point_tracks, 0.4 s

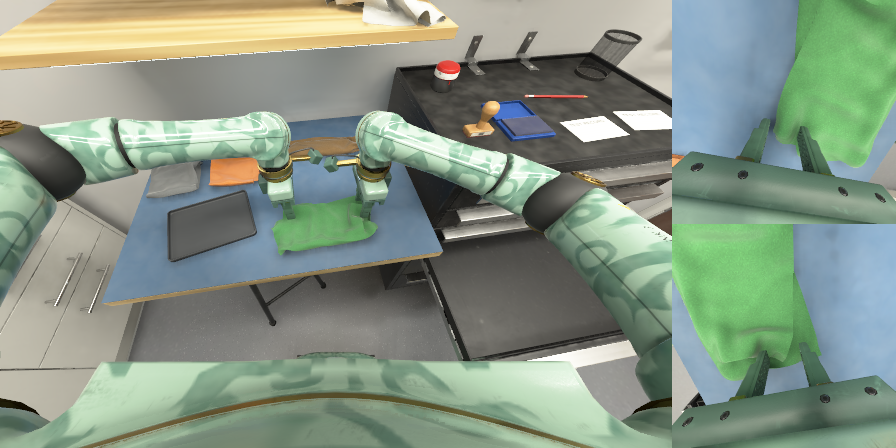R 67 -49 572, -6 51 86, -18 -85 49, 42. L -118 -43 573, 3 55 84, 17 82 -54, 39. Base. Head 0 58. Camera 1301, 0 -53 -85
0: (370.1, 170.7, 0.469)
1: (364.0, 214.1, 0.557)
2: (358.3, 194.3, 0.587)
10: (277.3, 171.6, 0.473)
11: (289.7, 215.7, 0.557)
12: (288.3, 197.5, 0.589)
base: (0.000, 0.000, 0.000)
head: (-0.001, 1.013)

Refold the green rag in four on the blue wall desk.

0: (370.0, 170.7, 0.469)
1: (363.9, 214.1, 0.557)
2: (358.3, 194.4, 0.587)
10: (277.7, 172.9, 0.476)
11: (289.9, 216.5, 0.560)
12: (288.6, 198.4, 0.593)
